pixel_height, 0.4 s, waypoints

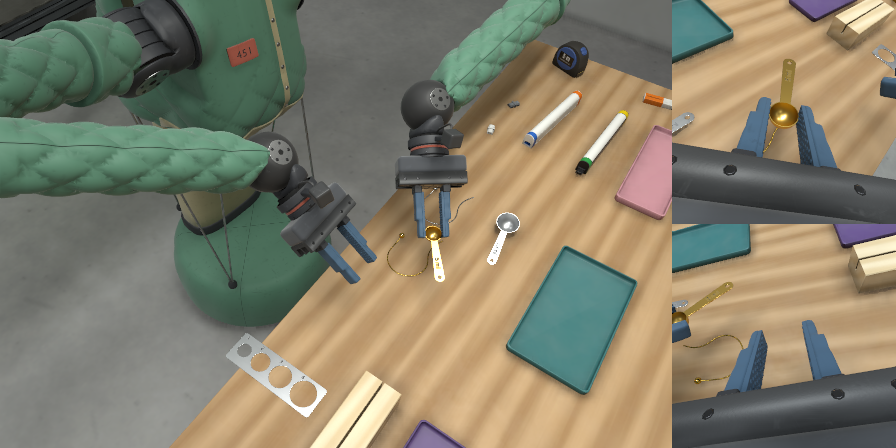R 42 691 462, 65 60 -46, -57 0 -82, 36. L 165 703 539, 3 53 -84, -100 0 -4, 27. Camera 782, 1 79 62, 100 -1 0

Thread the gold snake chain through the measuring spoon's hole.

R383248069500500500500 L435202089500515500473
